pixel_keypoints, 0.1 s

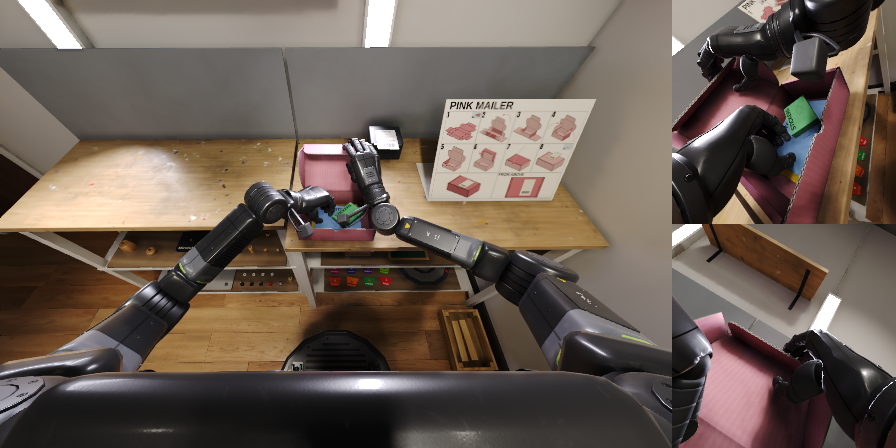R 36 -188 649, -30 -49 82, -13 -83 -55, 35, tips 16 30 122, 21 80 125, 4 79 125, -12 78 122, -27 86 109. L -35 -24 668, 15 43 89, -71 68 -20, 19, tips 15 -30 124, 21 -64 126, 4 -64 125, -12 -65 122, -27 -67 109. Base. Head 0 54. Camera 586, 0 -56 -83

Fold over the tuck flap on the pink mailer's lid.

R528422503512412495510394511t500502500i499492500m500494500r500498500l500500500 L478456509481497505493480509t499512502i500500500m500500500r500500500l500500500 B500500500
